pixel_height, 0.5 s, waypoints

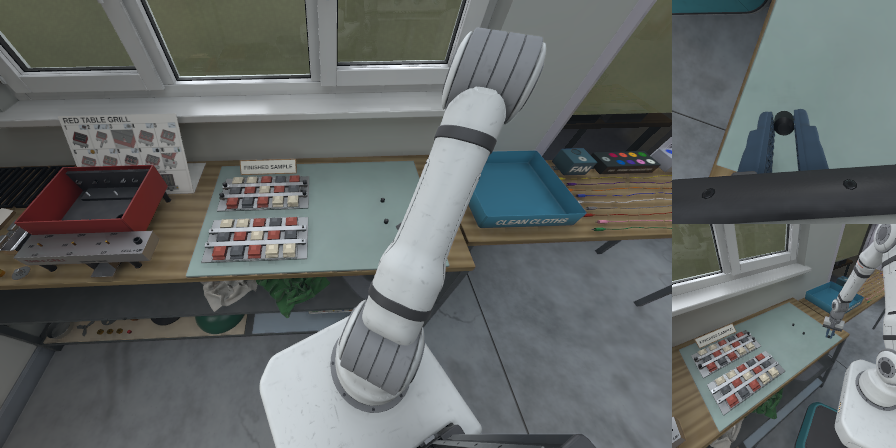R 256 725 477, 0 100 0, -52 0 85, 16. Base. Head -27 52. Camera 793, 0 79 62, 100 0 0

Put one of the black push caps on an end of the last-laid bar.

R352235091500515500493 B500500500
